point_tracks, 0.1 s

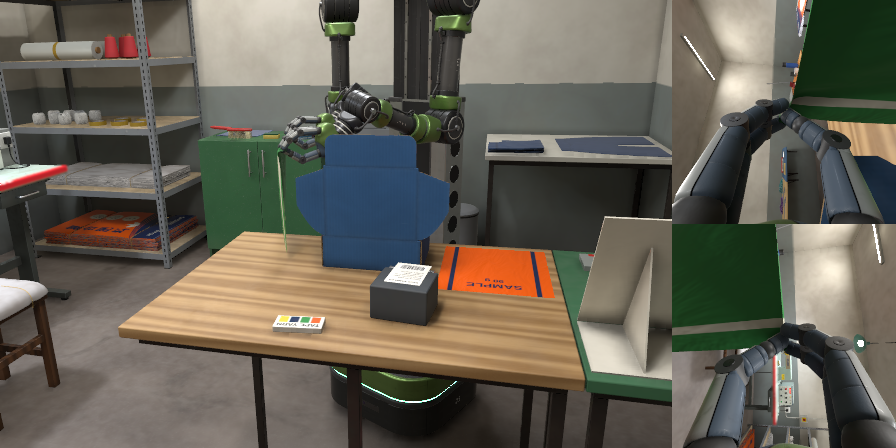R -132 -258 1669, -91 22 -35, -10 -94 -33, 0, tips 0 -3 143, 12 5 144, -12 6 145. L -127 -193 1457, -91 22 -35, 10 94 33, 0, tips 0 4 145, 12 -3 147, -12 -4 147. Base. Camera 1344, -2 -95 -30
0: (327.4, 127.2, 1.711)
1: (289.9, 137.3, 1.672)
2: (289.0, 130.5, 1.666)
3: (0.000, -0.003, 0.143)
4: (0.012, 0.005, 0.144)
5: (-0.012, 0.006, 0.145)
10: (328.4, 138.9, 1.499)
11: (285.4, 150.7, 1.460)
12: (284.4, 142.9, 1.454)
13: (0.000, 0.004, 0.145)
14: (0.012, -0.003, 0.147)
15: (-0.012, -0.004, 0.147)
base: (0.000, 0.000, 0.000)

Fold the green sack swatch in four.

0: (341.4, 128.7, 1.683)
1: (301.4, 137.6, 1.667)
2: (300.6, 130.7, 1.661)
3: (0.000, 0.002, 0.139)
4: (0.012, 0.001, 0.143)
5: (-0.012, 0.001, 0.142)
10: (327.2, 141.1, 1.475)
11: (281.4, 151.3, 1.458)
12: (280.4, 143.5, 1.451)
13: (0.000, -0.009, 0.138)
14: (0.012, 0.007, 0.142)
15: (-0.012, 0.008, 0.142)
